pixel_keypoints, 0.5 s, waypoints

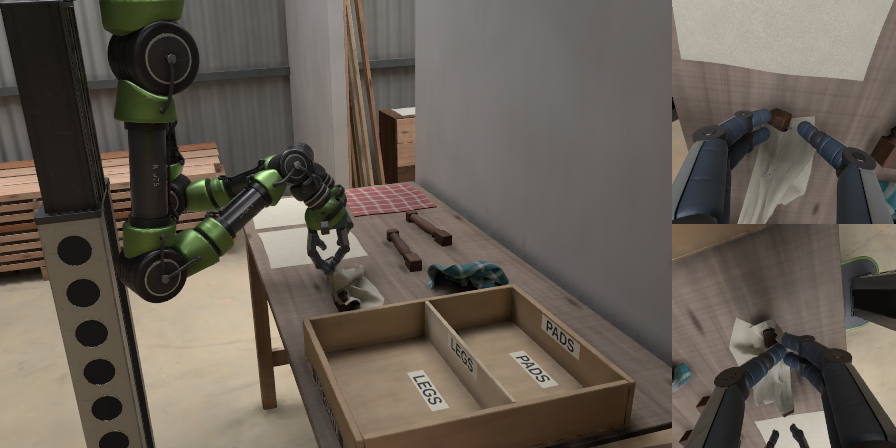R -16 89 1363, 5 94 35, -100 7 -6, 0, tips 0 -6 146, 12 6 147, -12 6 147. L -13 46 1614, 4 94 35, 97 -13 23, 29, tips 0 24 146, 12 -22 146, -12 -22 147. Base. Camera 685, -4 -94 -35

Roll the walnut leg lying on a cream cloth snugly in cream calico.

R489482500t500508496i500494497m500494497 L495473506505535505490539507t500500500i500500500m500500500 B500500500
